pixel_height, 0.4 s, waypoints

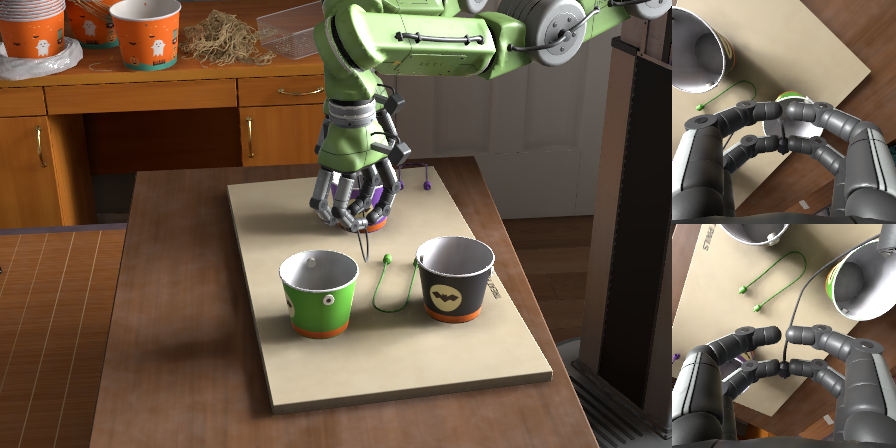R 23 724 1465, 4 100 -4, -72 0 -70, 3, tips 18 -9 131, 18 10 130, -18 11 131, -18 -11 131. L 18 729 1314, 3 100 -4, -70 -1 -71, 3, tips 19 9 130, 18 -9 131, -18 -11 131, -18 11 131. Base. Camera 924, -1 49 87, 100 1 0

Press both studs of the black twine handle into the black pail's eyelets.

R358170200500500500501t500500500i500500500m500482489r500518489 L356224195500500500499t500500500i500500500m500522485r500477485 B501500501
